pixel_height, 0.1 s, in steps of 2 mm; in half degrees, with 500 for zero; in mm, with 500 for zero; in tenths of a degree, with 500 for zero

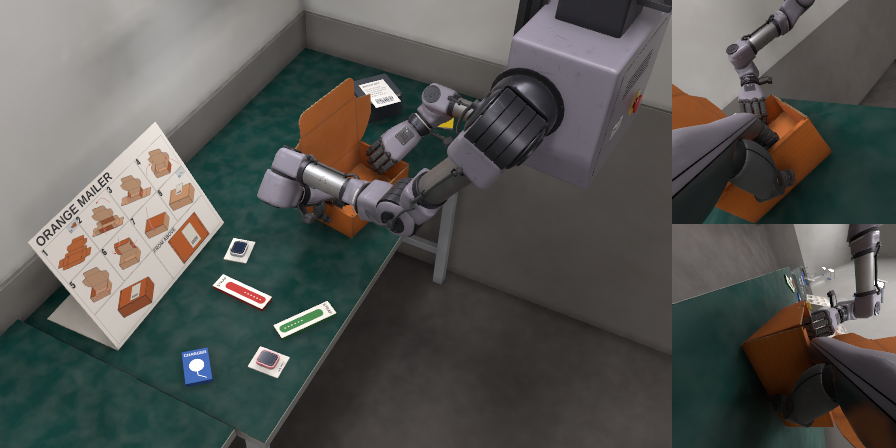R 115 1309 1511, -52 83 21, -54 -13 -83, 6, tips 16 39 123, 22 59 124, 5 59 124, -12 60 121, -31 61 109. L -16 1298 1314, 15 98 15, -72 21 -67, 3, tips 16 -40 123, 22 -59 124, 5 -57 124, -12 -56 121, -30 -55 109. Base. Camera 2112, 0 71 70, 100 0 0

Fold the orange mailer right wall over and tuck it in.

R379167400507501507494t500508497i501499500m500498499r500499500l500497499 L330218405500500500497t501477490i499516493m500508496r500502500l502502500 B500500500
